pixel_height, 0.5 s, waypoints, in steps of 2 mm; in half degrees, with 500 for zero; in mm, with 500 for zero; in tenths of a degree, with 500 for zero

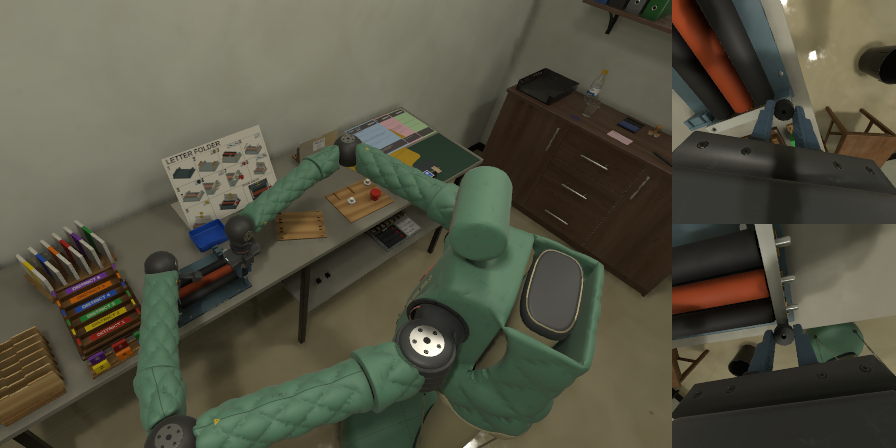R -212 1161 855, 0 100 -1, 73 1 68, 27. L -399 1159 699, 0 100 0, 10 0 -100, 26. Base. Camera 2052, 7 72 69, 100 -9 0

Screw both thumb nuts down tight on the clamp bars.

R243269446500626499474 L175306447500622500474 B500500500
